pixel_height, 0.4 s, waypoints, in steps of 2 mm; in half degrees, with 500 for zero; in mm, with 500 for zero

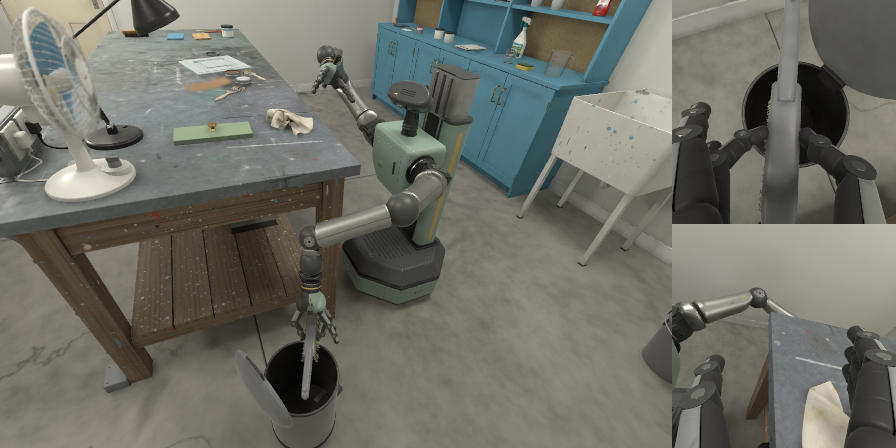R 11 374 1207, 16 31 -94, -88 -38 -28, 126, tips 0 -75 145, 23 74 147, 0 74 147, -23 74 147. L -40 912 553, 2 84 -54, -100 3 2, 29, tips 0 24 144, 23 -82 144, 0 -23 146, -23 -78 145. Camera 1402, 3 64 77, 100 -4 0

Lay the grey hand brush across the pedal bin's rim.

R334091514 L303347218514500502485t500477490i500500500m500536483
